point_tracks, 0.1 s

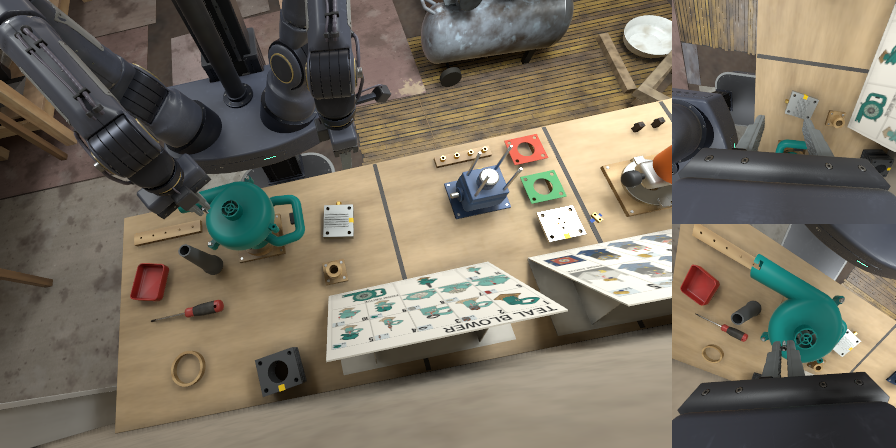R -279 -35 694, 10 34 93, 72 -68 17, 8. L 16 -159 741, 10 35 93, 22 91 -36, 54. Base. Camera 888, -10 -34 -93
0: (166.3, 179.0, 0.582)
1: (194.4, 210.5, 0.692)
2: (204.8, 201.5, 0.696)
10: (337.0, 115.9, 0.629)
11: (346.2, 165.2, 0.728)
12: (338.4, 137.2, 0.755)
base: (0.000, 0.000, 0.000)

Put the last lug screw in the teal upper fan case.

0: (190.9, 176.6, 0.566)
1: (217.5, 208.4, 0.676)
2: (224.3, 201.0, 0.680)
10: (337.1, 116.0, 0.629)
11: (346.3, 165.2, 0.728)
12: (338.5, 137.3, 0.755)
